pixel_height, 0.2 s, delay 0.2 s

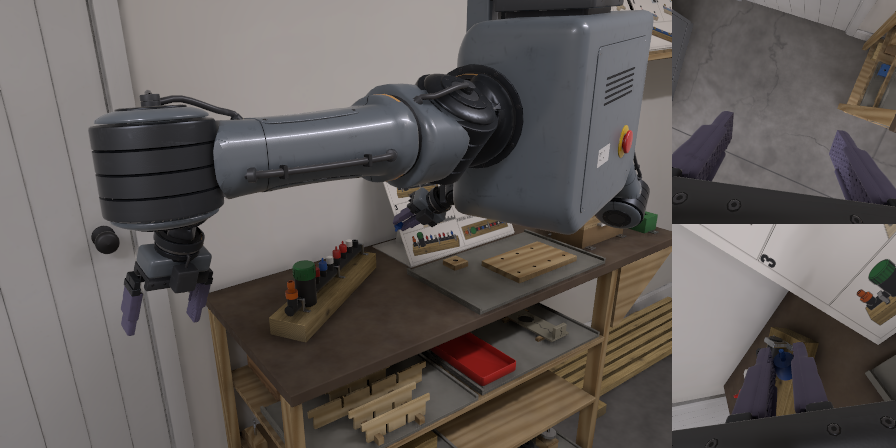R 153 545 1427, -64 59 50, 72 69 10, 19. L -285 423 746, -34 94 8, 73 21 65, 94. Base. Camera 692, -2 36 93, 100 5 0

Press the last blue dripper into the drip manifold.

R372212169571448477490 L162316269 B500500500
